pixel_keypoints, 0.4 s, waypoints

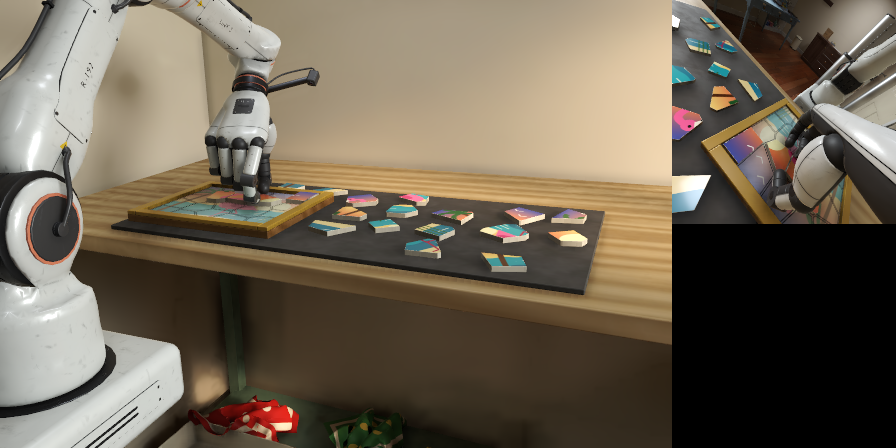R -139 -43 1127, 3 96 29, -11 30 -95, 28, tips 23 32 155, 24 100 156, 9 62 103, -14 56 90, -30 56 83. Camera 309, -3 -96 -29

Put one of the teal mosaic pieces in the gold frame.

R420350492428446495422457490t500500500i500498500m500500502r500501504l500500501
